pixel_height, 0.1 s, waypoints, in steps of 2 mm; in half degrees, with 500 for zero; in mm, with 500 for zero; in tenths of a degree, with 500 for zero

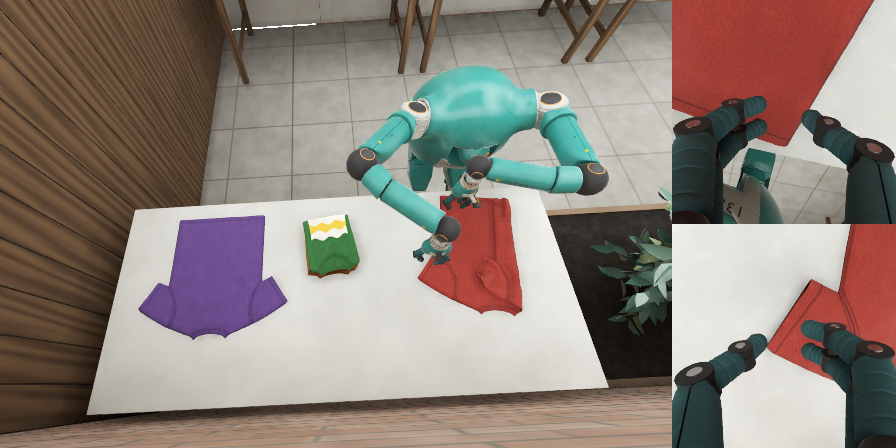R 273 1087 385, -1 100 -1, 100 0 -3, 30, tips 0 -24 146, 12 23 147, -12 23 147. L 397 1097 597, -2 100 0, -96 -2 -29, 31, tips 0 25 146, 12 -23 147, -12 -23 147. Base. Camera 1963, -3 90 43, 100 4 0

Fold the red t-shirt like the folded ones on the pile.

R427261436500499500501t500500500i500500500m500501500 L452201432500507500501t500500500i500500500m500500500 B500501500
